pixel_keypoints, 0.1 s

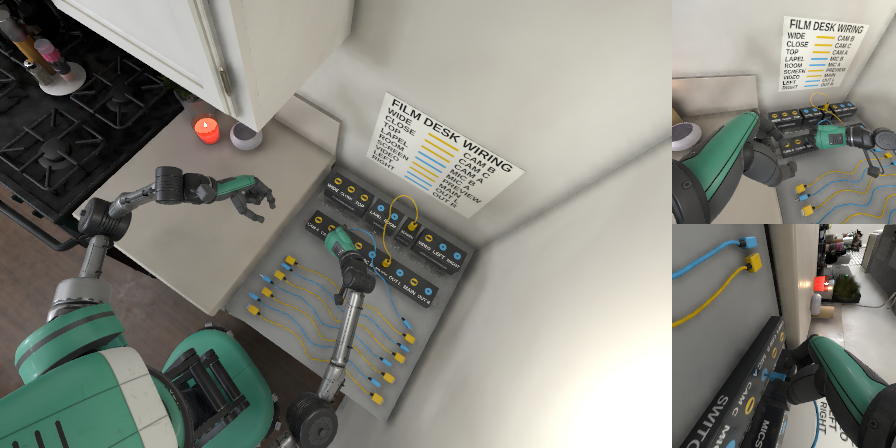R 27 35 1023, 33 -32 89, -84 -53 12, 0, tips 17 36 124, 16 58 125, 7 45 62, -10 43 56, -22 42 51. L -170 -31 819, 48 63 61, -54 76 -35, 15, tips 15 -26 124, 15 -68 125, 6 -43 74, -10 -40 66, -22 -39 60. Base. Camera 1028, 8 -35 -93

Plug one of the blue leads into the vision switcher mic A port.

R494539502510517502506514501t501516494i503483493m500499500r500500500l501499500 L396427501424490499435469502t500500501i499500500m500500500r500500500l501500499 B500500500
